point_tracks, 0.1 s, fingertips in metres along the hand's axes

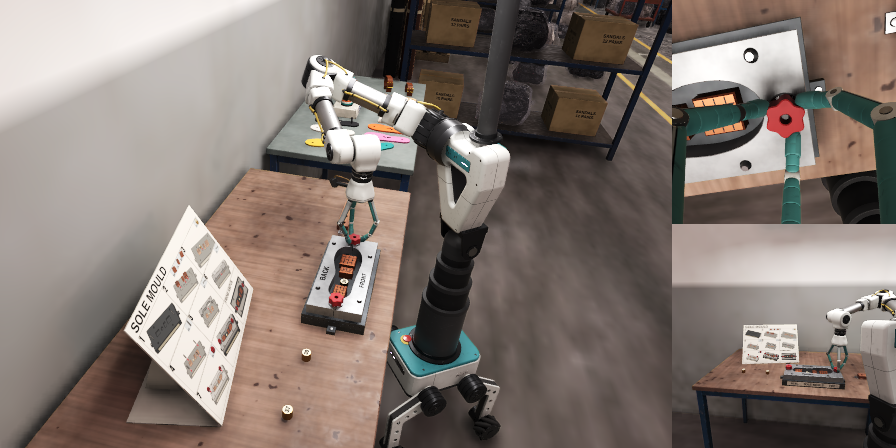R 57 43 1440, -7 84 54, 78 -29 55, 30, tips 0 -21 199, 23 5 199, -11 17 199. Base. Camera 900, 7 -84 -55
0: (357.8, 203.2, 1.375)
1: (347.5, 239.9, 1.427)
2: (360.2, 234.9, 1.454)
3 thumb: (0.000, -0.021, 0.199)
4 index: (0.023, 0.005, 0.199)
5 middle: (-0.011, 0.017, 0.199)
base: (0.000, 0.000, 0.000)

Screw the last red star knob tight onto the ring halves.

0: (357.4, 202.7, 1.376)
1: (347.5, 239.2, 1.428)
2: (359.7, 234.5, 1.454)
5 middle: (-0.011, 0.018, 0.199)
